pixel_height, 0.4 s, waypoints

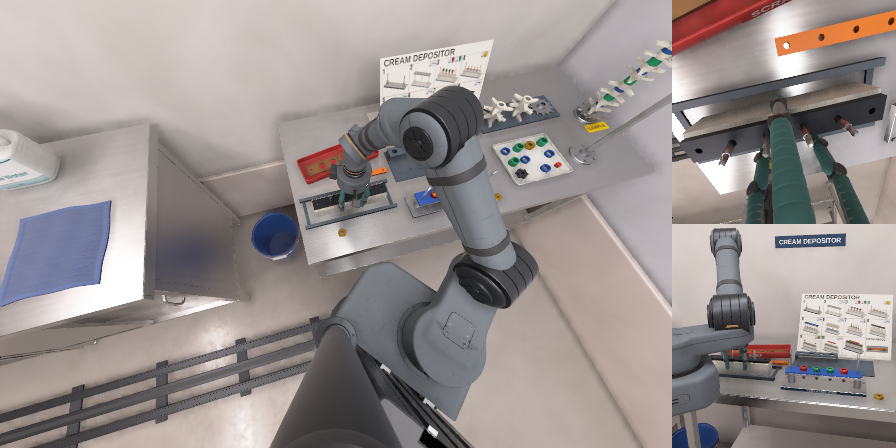R 53 729 373, 1 100 0, 69 -1 72, 71. Base. Camera 766, 0 93 36, 100 0 0

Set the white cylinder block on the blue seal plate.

R359189115500500500487 B500500500
